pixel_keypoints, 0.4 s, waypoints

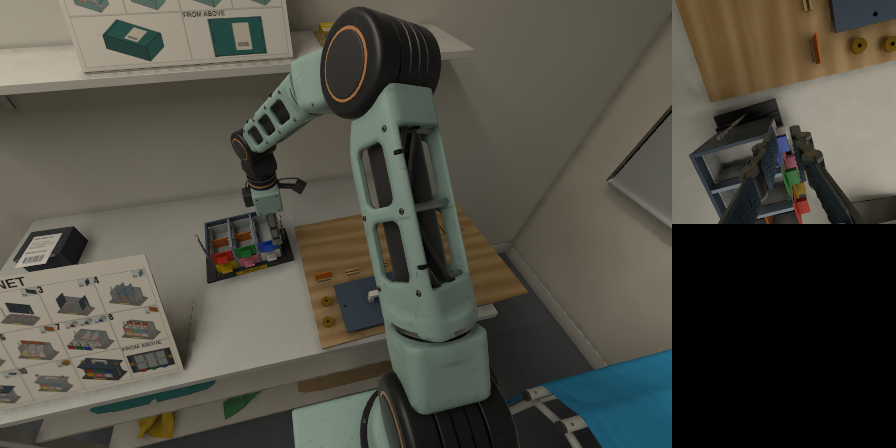R -163 28 779, 0 67 74, 30 71 -64, 20. Base. Head -12 47. Camera 740, 0 -68 -73

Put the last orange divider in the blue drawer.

R472491483474530484477547484 B500500500
